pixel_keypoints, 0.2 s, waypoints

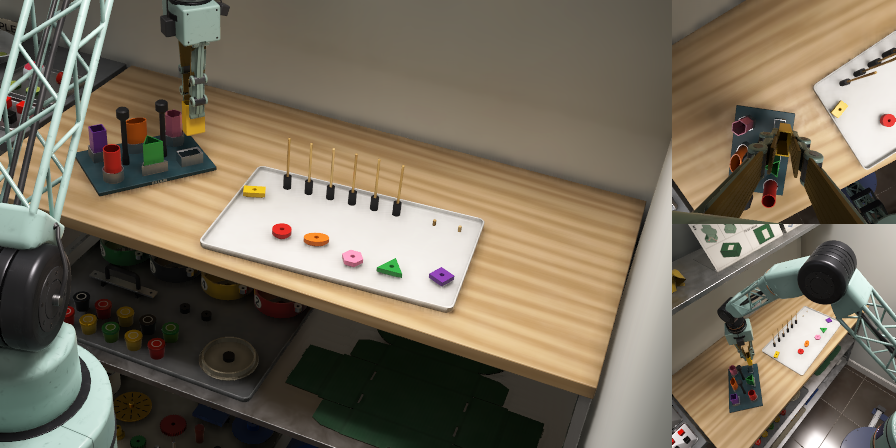R -306 -258 2026, -6 82 57, 50 52 -70, 21. Base. Camera 1987, 7 -82 -57

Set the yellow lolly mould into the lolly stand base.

R352254507352326504356331511 B500500500
